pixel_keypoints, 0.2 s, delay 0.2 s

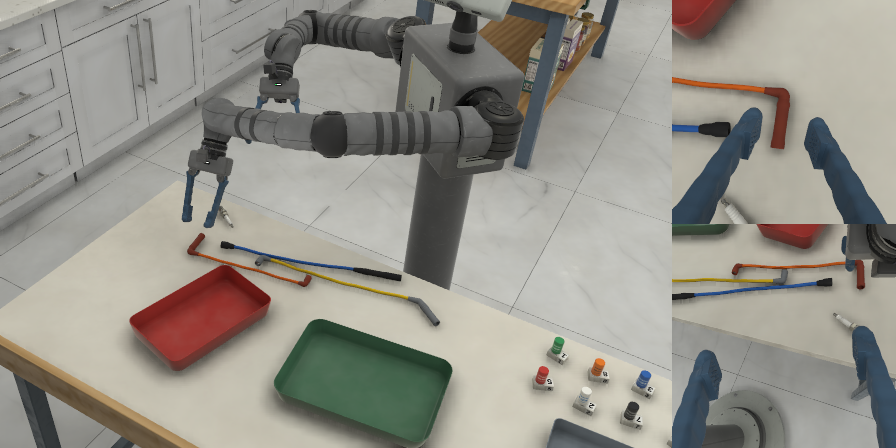R -155 -215 1858, -6 98 -18, -100 -5 6, 124. L -336 -13 1776, -23 97 8, -94 -24 23, 42. Camera 1167, 6 -79 -61

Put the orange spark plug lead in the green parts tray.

R442307500 L372435505350502505373511505
